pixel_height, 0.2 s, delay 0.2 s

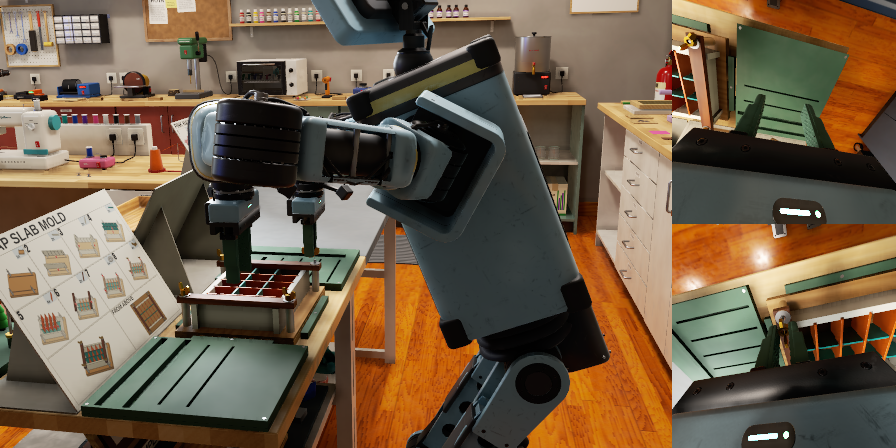R -66 459 1485, 0 100 0, -19 0 -98, 14. L -164 372 1102, 1 100 0, -19 0 -98, 50. Base. Camera 555, -1 26 97, 100 2 0

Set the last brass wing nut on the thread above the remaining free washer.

R314252088501500501486 L238269183
